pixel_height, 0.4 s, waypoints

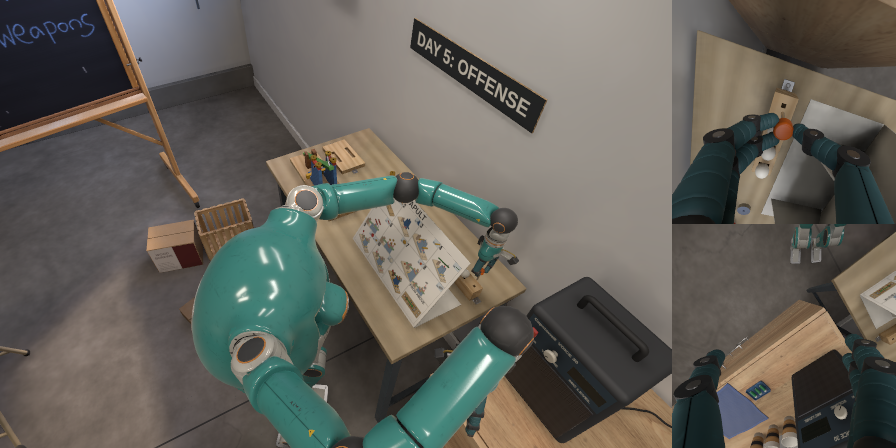R 247 783 276, 0 100 1, 12 -1 99, 126, tips 0 -75 146, 12 74 147, -12 74 147. L 458 1062 741, 0 100 0, -74 -1 -68, 12, tips 0 16 145, 12 -14 146, -12 -12 146. Base. Camera 1204, 0 75 66, 100 1 0

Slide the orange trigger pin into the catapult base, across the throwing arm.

R468384429500500500500m500500500 L484243206500500500488t500493497i500508497m500505498
